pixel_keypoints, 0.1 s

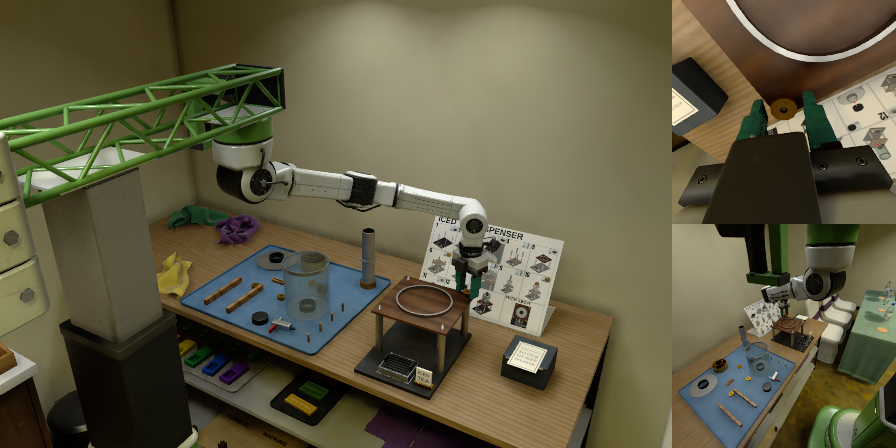R 384 194 1703, 2 91 42, -60 -33 73, 43. Base. Camera 1073, -2 -91 -42

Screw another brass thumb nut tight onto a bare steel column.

R625531502632592503614580501
